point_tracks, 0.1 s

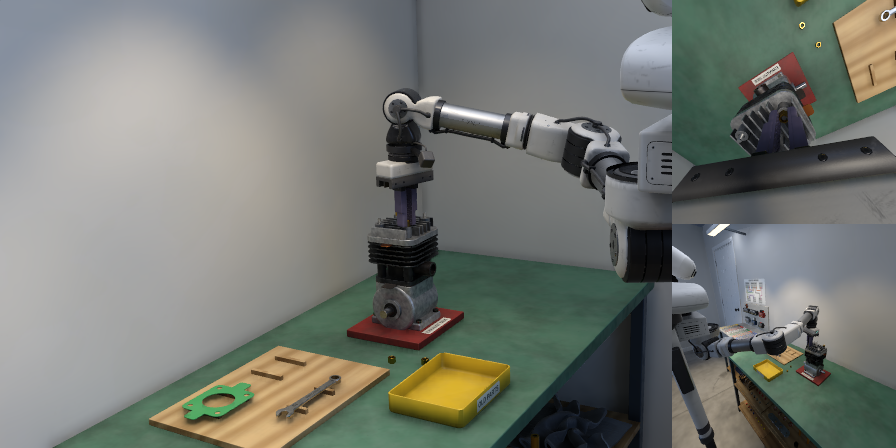R 139 -9 1760, 5 97 25, -78 19 -60, 12. Base. Camera 680, -6 -97 -25
0: (403.5, 158.7, 1.730)
1: (411.3, 217.0, 1.769)
2: (399.5, 220.0, 1.750)
base: (0.000, 0.000, 0.000)

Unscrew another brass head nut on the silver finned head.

0: (403.3, 158.8, 1.730)
1: (413.9, 216.4, 1.774)
2: (396.5, 220.8, 1.746)
